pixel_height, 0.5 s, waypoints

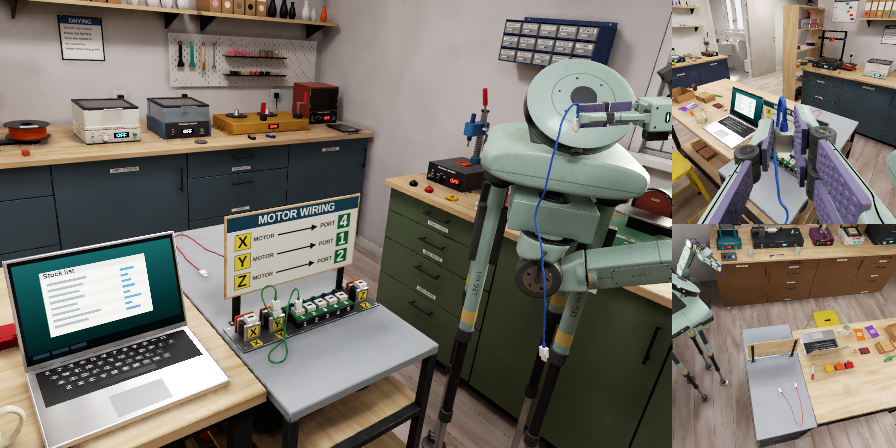R 490 128 949, -95 18 25, 25 0 97, 17. Base. Camera 704, 3 38 92, 100 -9 0

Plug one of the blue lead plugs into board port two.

R587116575500500500483 B500500500
